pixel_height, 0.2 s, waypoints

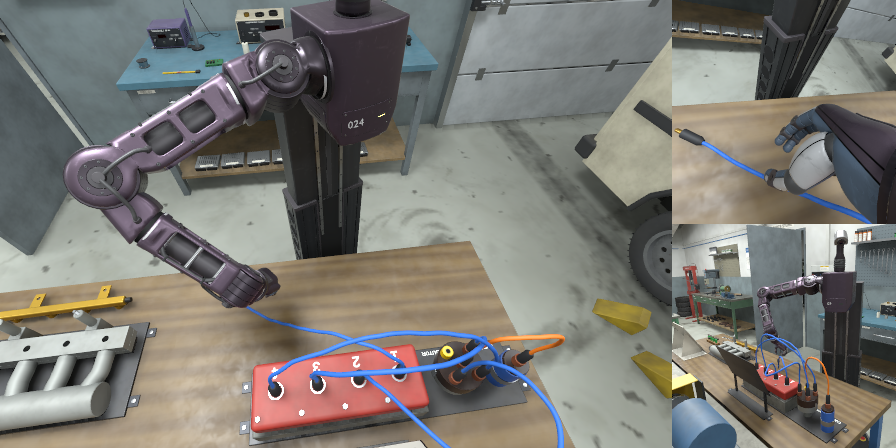R -203 676 341, -39 92 -4, 52 26 81, 29, tips 12 18 104, 20 60 105, 5 60 105, -8 34 56, -18 33 50. Base. Camera 803, 0 77 64, 100 1 0

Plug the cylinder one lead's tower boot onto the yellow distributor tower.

R239286109516497498501t500500500i500500500m500500500r500500500l500500500
